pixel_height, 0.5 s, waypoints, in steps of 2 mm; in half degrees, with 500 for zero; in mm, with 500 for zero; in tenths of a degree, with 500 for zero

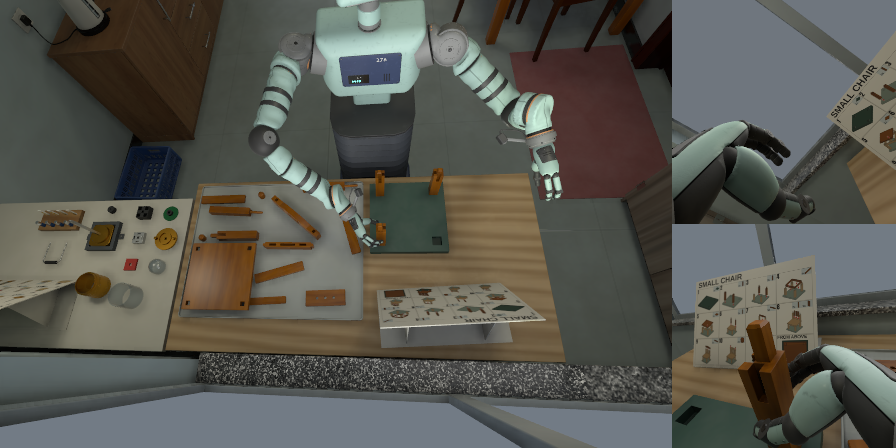R 16 1110 407, 82 57 -3, -4 1 -100, 47, tips 13 9 104, 18 69 106, 3 69 105. L 435 841 409, 23 89 -39, -12 42 90, 47, tips 13 -9 104, 18 -69 105, 3 -69 105. Base. Camera 2007, -11 92 37, 99 12 0

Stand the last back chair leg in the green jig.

R368230461500500500499t500501500i500500500m500500500 L543188583500500500501t500500500i500500500 B500500500
